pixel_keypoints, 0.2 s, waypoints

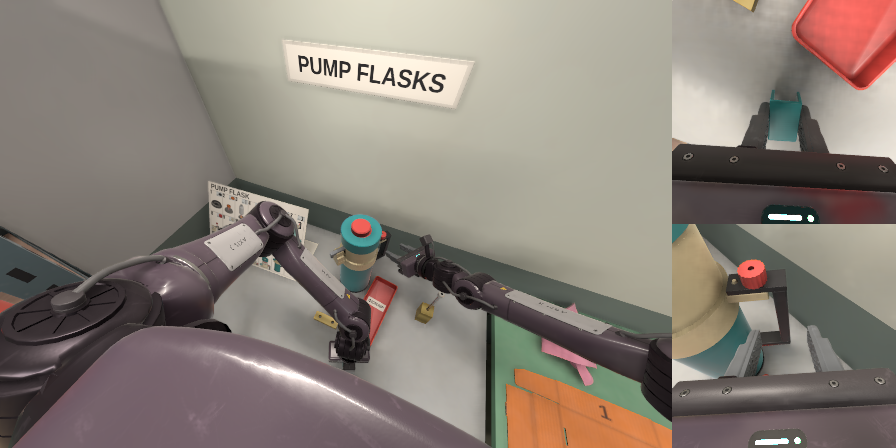R 206 92 768, -40 -22 89, 88 -37 30, 50. L 36 420 703, 0 63 77, 100 1 -1, 28. Camera 847, 0 -63 -77

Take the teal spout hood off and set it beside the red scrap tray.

R584558500 L512687518516699515504698515
